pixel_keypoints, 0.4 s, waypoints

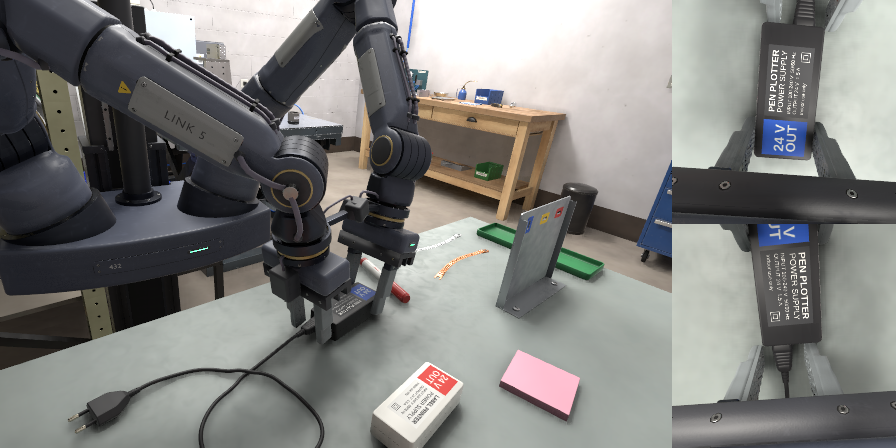R -35 138 539, 4 86 51, 75 31 -58, 38. L 40 114 610, -23 95 19, -75 -30 58, 50. Camera 359, 7 -92 -39

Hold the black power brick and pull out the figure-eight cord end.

R466540501468642481478652522 L545498500510597495540620505
